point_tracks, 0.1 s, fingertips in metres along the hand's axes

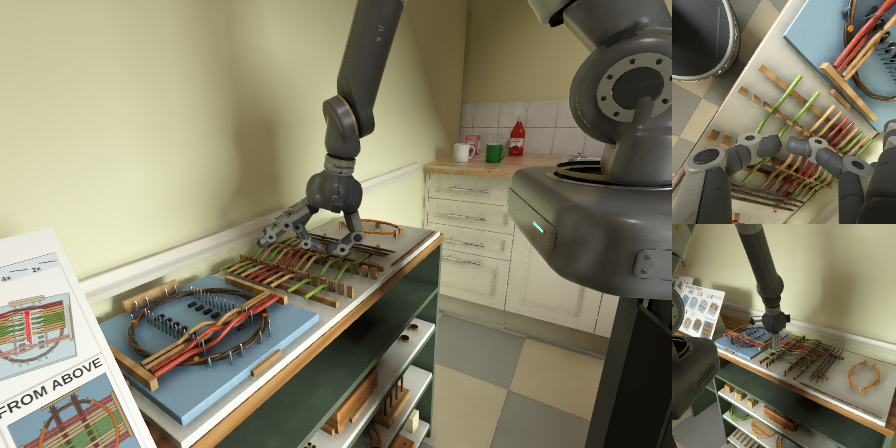R -27 57 764, -18 91 38, -98 -17 -6, 5, tips 0 -15 158, 30 125 157, 0 13 160, -30 124 157. Base. Camera 390, -4 -95 -31
0: (332.3, 196.8, 0.719)
1: (328.2, 250.7, 0.764)
2: (316.6, 248.8, 0.763)
3 thumb: (0.000, -0.015, 0.158)
4 index: (0.030, 0.125, 0.157)
5 middle: (0.000, 0.013, 0.160)
6 ring: (-0.030, 0.124, 0.157)
base: (0.000, 0.000, 0.000)

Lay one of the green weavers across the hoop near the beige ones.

0: (344.2, 196.0, 0.739)
1: (341.9, 247.9, 0.788)
2: (331.3, 244.6, 0.796)
4 index: (0.030, 0.124, 0.157)
